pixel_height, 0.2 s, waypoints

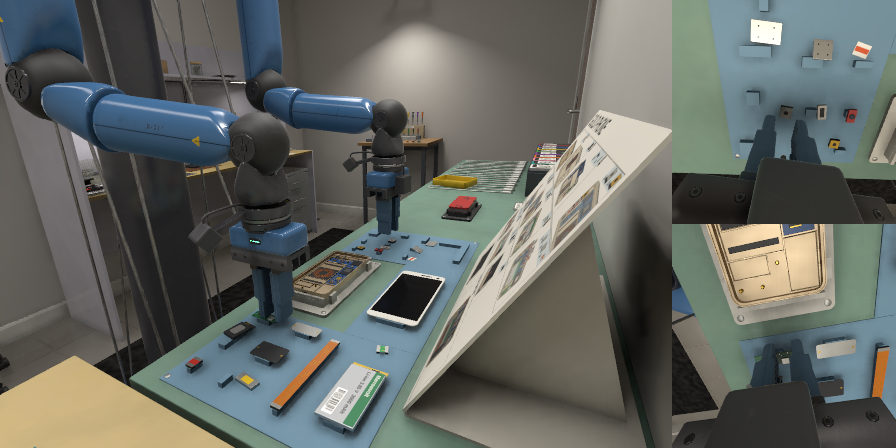R -95 261 445, 0 100 0, 87 0 -50, 17. L 103 248 744, 0 100 0, -62 0 -78, 20. Base. Camera 282, -1 30 95, 100 4 0

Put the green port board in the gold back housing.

R275307021500501500491 L387225034499499500500 B500500500
